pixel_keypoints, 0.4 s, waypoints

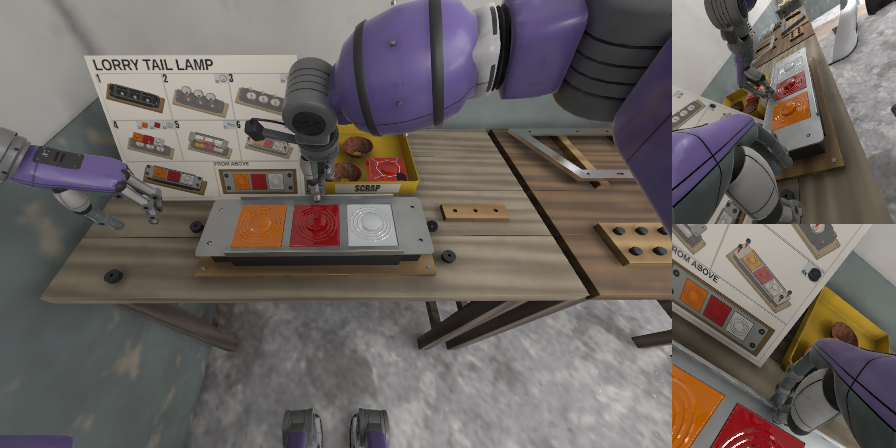R -41 -62 501, 1 80 61, 2 -61 80, 0, tips 15 39 124, 24 52 124, 6 53 125, -10 43 56. L -341 -9 404, 0 59 81, -93 30 -21, 38, tips 15 -20 125, 24 -73 125, 6 -73 125, -10 -40 66. Base. Head 0 54. Camera 436, 0 -58 -81

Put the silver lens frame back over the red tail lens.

R477366505480457502481450503t507545470i494480489m498477484r500500500 L235406499281497501315484498t500500500m500500500r500500500 B500500500 E500499
